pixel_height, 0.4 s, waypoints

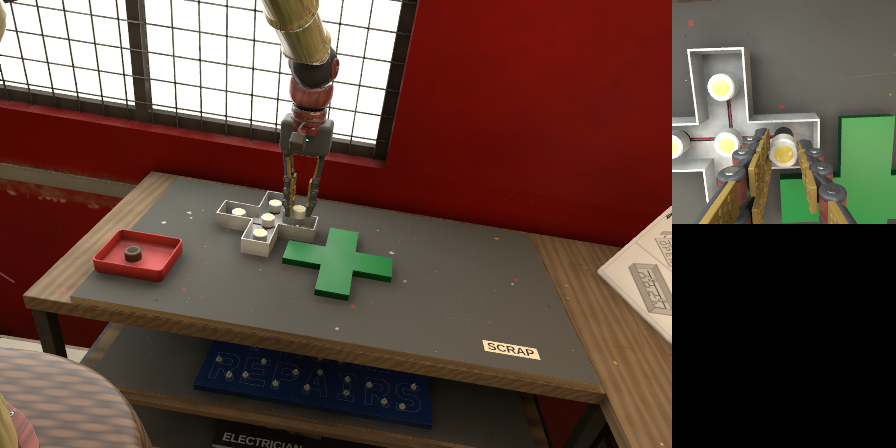R -12 467 823, 0 100 0, 99 0 -12, 25. Camera 546, 7 52 85, 99 -13 0

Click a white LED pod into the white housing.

R299208071500500500475
